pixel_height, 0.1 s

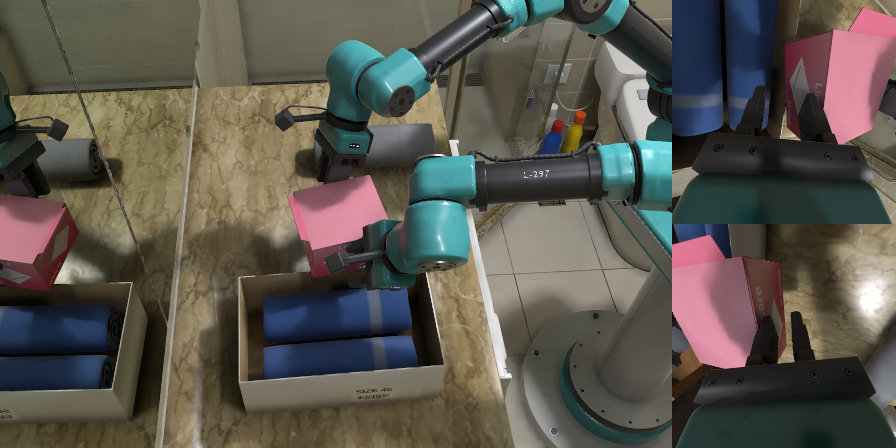R -15 894 798, -23 90 -36, -36 27 89, 19. L 32 905 629, -50 80 33, -5 -41 91, 43. Camera 1093, -1 79 62, 100 1 0

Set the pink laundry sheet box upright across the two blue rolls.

R341199198499506500502 L364285187501507500502
